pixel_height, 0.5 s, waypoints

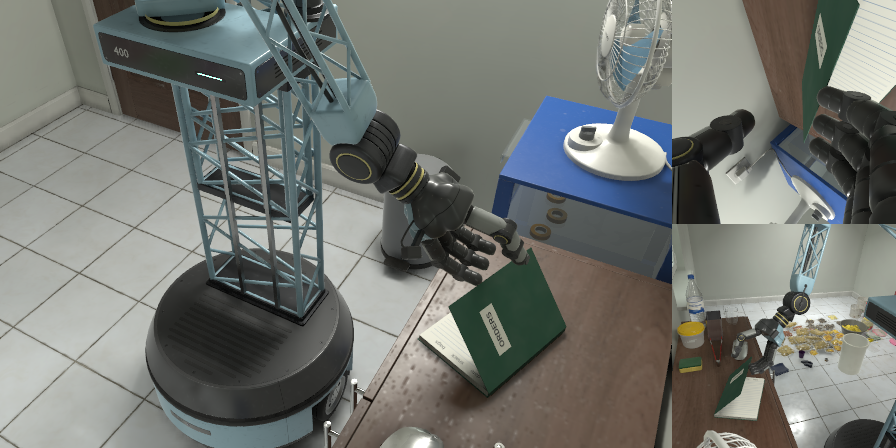R 246 661 694, 75 65 -15, -47 68 56, 60, tips 0 -42 176, 30 41 178, 0 40 178, -30 40 178. Camera 842, 0 65 76, 100 1 0

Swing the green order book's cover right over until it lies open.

R526272202522519495501t500500500i500499500m500500500r500500500
